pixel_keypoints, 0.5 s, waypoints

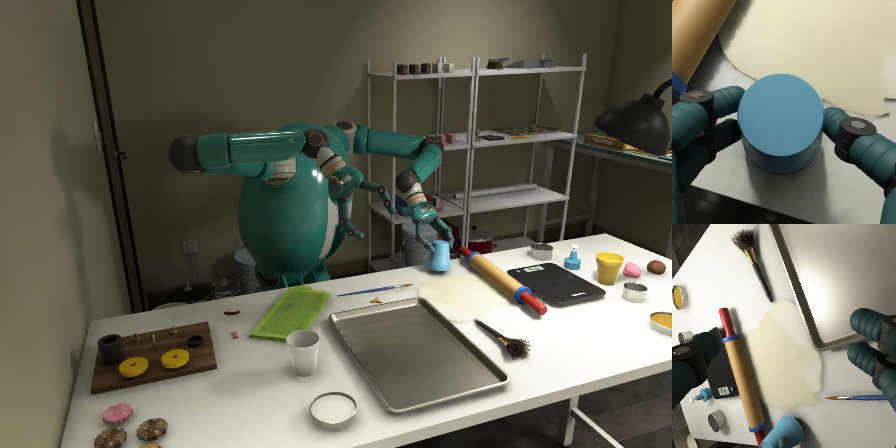R 91 -6 1206, 61 79 -6, -76 60 26, 80, tips 0 -49 146, 12 48 147, -12 48 146. L 310 69 1527, 37 86 -35, -84 14 -53, 45, tips 0 30 145, 12 -30 146, -12 -33 147. Base. Camera 652, -3 -94 -33

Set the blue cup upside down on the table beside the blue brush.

R507435498554473498520514500t500500500i500500500m500500500 L583487495595542503606535497t500484496i500512497m500512498 B500500500
